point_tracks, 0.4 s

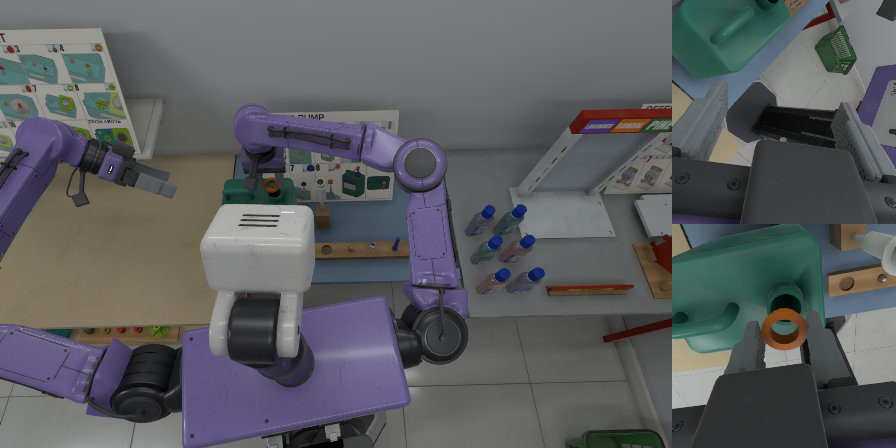R -163 -105 936, 0 43 90, 100 -3 1, 39. L -367 -88 807, 74 30 60, 49 36 -79, 94. Base. Camera 1096, 0 -44 -90
0: (261.1, 151.7, 0.828)
1: (257.9, 181.1, 0.936)
2: (281.6, 180.5, 0.937)
10: (102.4, 159.8, 0.735)
11: (168.0, 190.0, 0.762)
12: (161.3, 175.3, 0.852)
base: (0.000, 0.000, 0.000)

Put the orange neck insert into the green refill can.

0: (264.6, 159.1, 0.856)
1: (263.0, 186.7, 0.964)
2: (282.2, 186.2, 0.965)
10: (102.6, 159.7, 0.736)
11: (168.2, 189.9, 0.762)
12: (161.4, 175.2, 0.852)
